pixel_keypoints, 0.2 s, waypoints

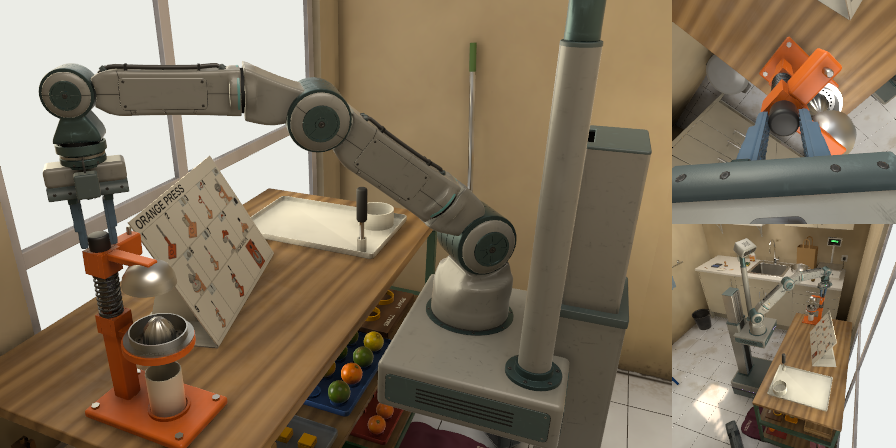R -367 21 925, 2 93 38, 93 -16 33, 31. Base. Camera 702, -1 -92 -40

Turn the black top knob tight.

R247407502248517515276518491 B500500500
